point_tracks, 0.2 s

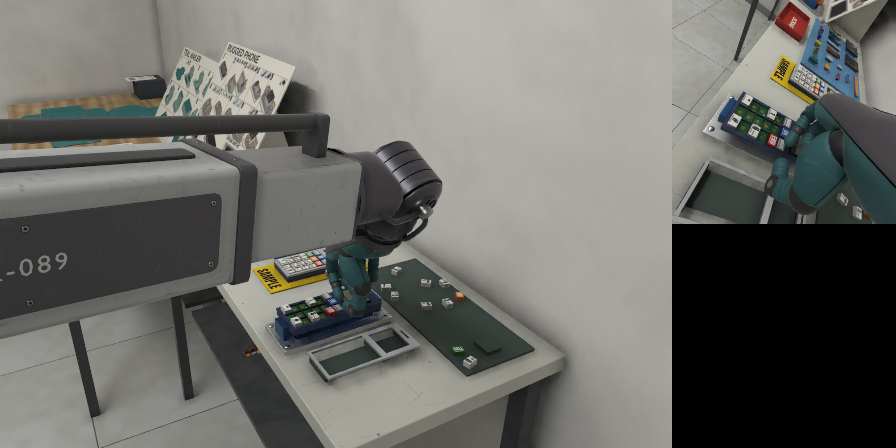R 13 114 765, -2 95 31, -36 -29 89, 3, tips 18 32 104, 18 64 105, 6 36 85, -9 31 77, -18 32 69. Base. Camera 479, 1 -90 -43
0: (346.7, 222.9, 0.728)
1: (347.7, 311.1, 0.755)
2: (341.3, 303.9, 0.775)
3: (0.018, 0.032, 0.104)
4: (0.018, 0.064, 0.105)
5: (0.006, 0.036, 0.085)
6: (-0.009, 0.031, 0.077)
7: (-0.018, 0.032, 0.069)
base: (0.000, 0.000, 0.000)

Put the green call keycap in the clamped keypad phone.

0: (368.5, 223.4, 0.718)
1: (362.7, 312.3, 0.746)
2: (359.9, 304.4, 0.767)
3: (0.018, 0.033, 0.104)
5: (0.006, 0.036, 0.086)
7: (-0.018, 0.033, 0.070)
